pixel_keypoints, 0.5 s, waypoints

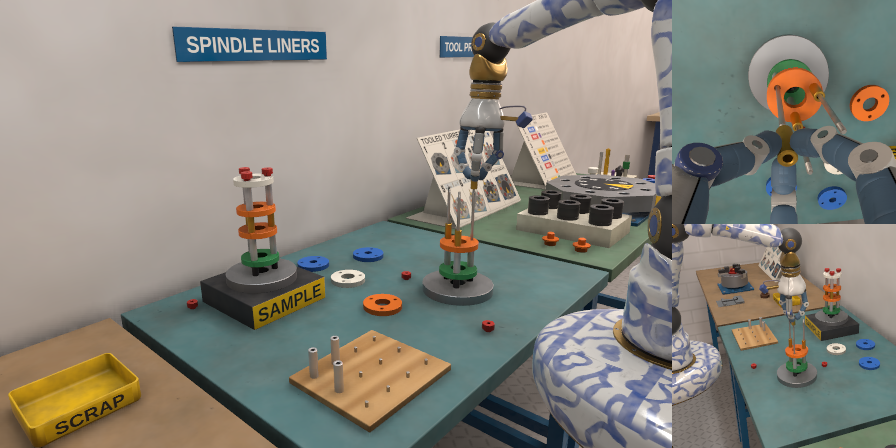R 287 -104 1022, -4 96 27, -98 2 -20, 9, tips 0 -10 146, 12 7 146, -12 7 146. Base. Camera 1289, -4 -96 -29

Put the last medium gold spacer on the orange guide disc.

R648361513641448510632448511t500505498i493496497m505497497 B500500500
